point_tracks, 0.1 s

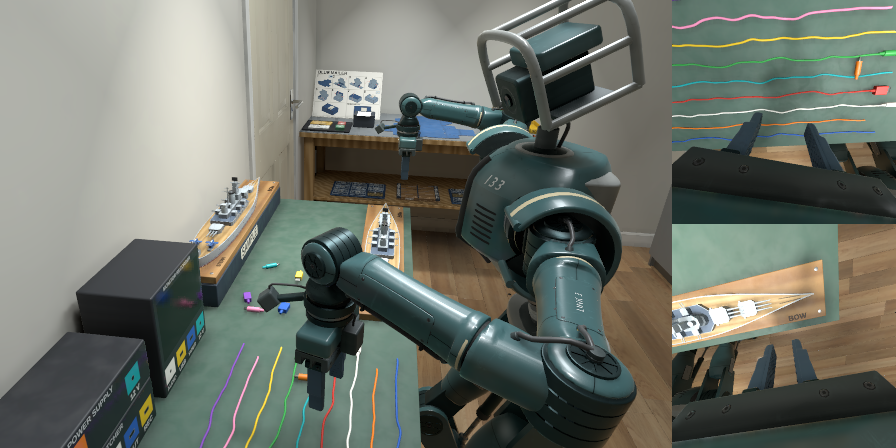R 209 -154 1507, -2 91 42, 10 -41 90, 24. L -13 229 705, -4 91 42, 39 -37 84, 59. Base. Camera 655, 3 -91 -42
0: (406.6, 134.1, 1.457)
1: (403.6, 175.1, 1.488)
2: (403.3, 170.5, 1.527)
10: (328.7, 313.7, 0.655)
11: (336.9, 366.2, 0.739)
12: (314.1, 402.2, 0.672)
base: (0.000, 0.000, 0.000)

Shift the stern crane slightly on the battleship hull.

0: (400.9, 140.0, 1.407)
1: (399.1, 182.3, 1.437)
2: (396.6, 177.3, 1.477)
10: (328.6, 313.4, 0.655)
11: (336.8, 366.0, 0.739)
12: (314.0, 401.9, 0.672)
